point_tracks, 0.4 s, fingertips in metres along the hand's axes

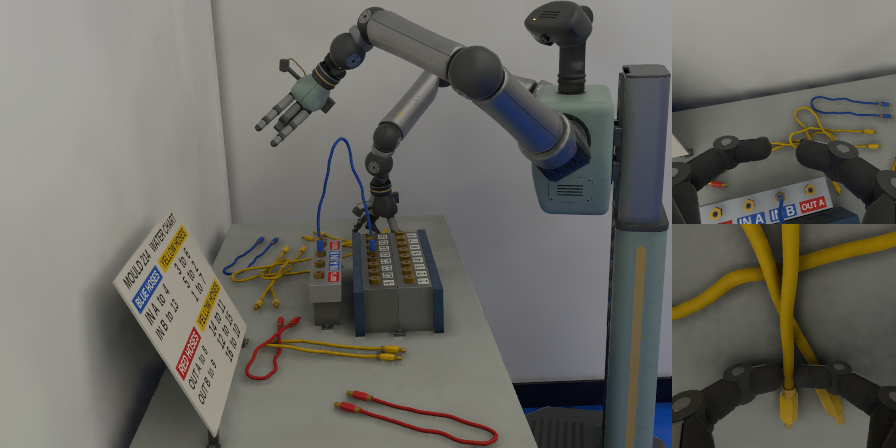R 138 48 2267, 9 91 40, -62 -26 74, 5, tips 0 -9 128, 23 103 129, 0 14 127, -23 100 131. L -124 -213 1794, -64 65 41, 28 -31 91, 16, tips 0 18 129, 23 -102 129, 0 -16 131, -23 -101 131. Base. Camera 726, -5 -95 -30
0: (380.9, 200.7, 2.219)
1: (386.8, 241.2, 2.258)
2: (380.9, 238.8, 2.276)
3 thumb: (0.000, -0.009, 0.128)
4 index: (0.023, 0.103, 0.129)
5 middle: (0.000, 0.014, 0.127)
6 ring: (-0.023, 0.100, 0.131)
10: (313.2, 88.9, 1.745)
11: (282.3, 126.0, 1.811)
12: (276.7, 129.2, 1.778)
13 thumb: (0.000, 0.018, 0.129)
14 index: (0.023, -0.102, 0.129)
15 middle: (0.000, -0.016, 0.131)
16 ring: (-0.023, -0.101, 0.131)
base: (0.000, 0.000, 0.000)

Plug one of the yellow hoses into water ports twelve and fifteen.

0: (381.2, 202.4, 2.223)
1: (387.7, 242.9, 2.261)
2: (381.6, 240.4, 2.280)
3 thumb: (0.000, -0.005, 0.129)
5 middle: (0.000, 0.018, 0.130)
6 ring: (-0.023, 0.103, 0.129)
10: (312.9, 88.9, 1.745)
11: (282.0, 126.0, 1.812)
12: (276.4, 129.3, 1.778)
14 index: (0.023, -0.103, 0.129)
15 middle: (0.000, -0.017, 0.131)
16 ring: (-0.023, -0.103, 0.129)
